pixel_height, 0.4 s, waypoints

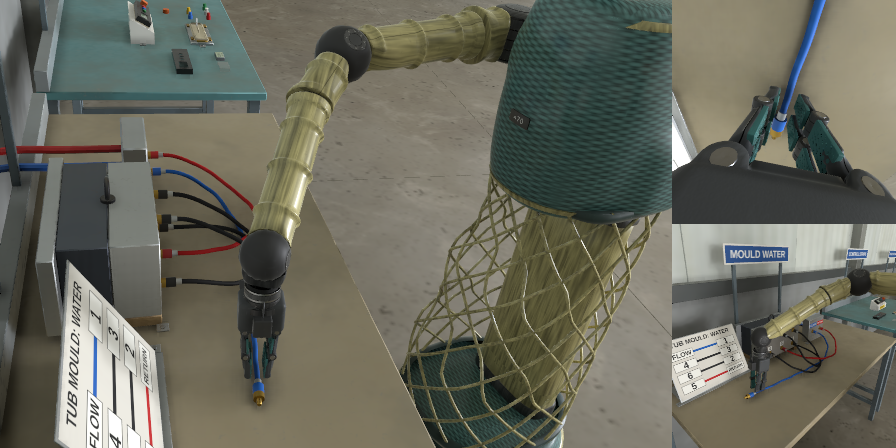R -37 881 860, 1 100 -9, 99 1 15, 22. Camera 925, 7 54 84, 99 -12 0

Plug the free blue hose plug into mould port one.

R257369020
